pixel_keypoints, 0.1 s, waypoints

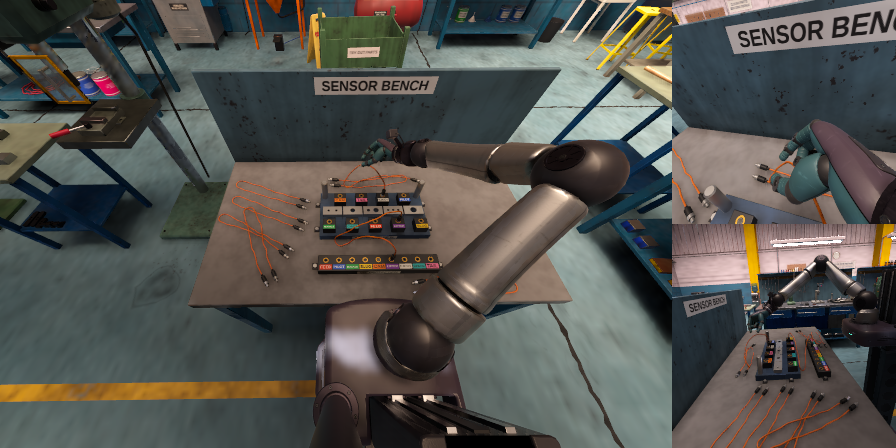R 105 -234 822, -68 34 64, 4 -86 50, 10, tips 15 29 124, 15 65 125, 6 43 74, -10 40 66, -21 39 59. Base. Head 0 57. Camera 763, 0 -54 -84

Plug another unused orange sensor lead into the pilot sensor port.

R529387594506415590506409582t500500500i500500499m501501500r500500500l500500500 B500501500 E501500
